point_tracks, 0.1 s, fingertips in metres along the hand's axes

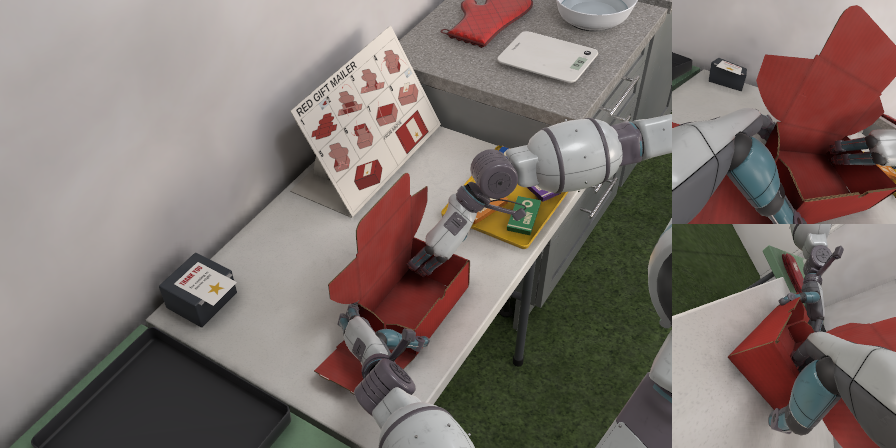R 196 80 1767, -35 45 82, -57 59 -57, 39, tips 21 17 154, 30 79 154, 6 75 155. L 111 207 1647, 52 -11 85, 82 35 -45, 119, tips 20 19 148, 29 -138 147, 7 -135 152. Base. Camera 1338, -8 -72 -69
0: (450.0, 235.5, 1.669)
1: (431.1, 251.2, 1.784)
2: (417.4, 267.9, 1.750)
3 thumb: (0.021, 0.017, 0.154)
4 index: (0.030, 0.079, 0.154)
5 middle: (0.006, 0.075, 0.155)
10: (360.4, 337.5, 1.545)
11: (418.6, 338.3, 1.615)
12: (360.9, 310.6, 1.678)
13 thumb: (0.020, 0.019, 0.148)
14 index: (0.029, -0.138, 0.147)
15 middle: (0.007, -0.135, 0.152)
base: (0.000, 0.000, 0.000)

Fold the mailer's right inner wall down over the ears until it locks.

0: (459.2, 240.0, 1.676)
1: (430.2, 253.9, 1.783)
2: (421.4, 264.2, 1.759)
3 thumb: (0.023, 0.038, 0.151)
4 index: (0.030, 0.070, 0.152)
5 middle: (0.006, 0.071, 0.153)
10: (360.1, 337.6, 1.546)
11: (418.5, 338.4, 1.615)
12: (361.0, 311.0, 1.679)
13 thumb: (0.019, -0.002, 0.152)
14 index: (0.029, -0.122, 0.152)
15 middle: (0.006, -0.116, 0.155)
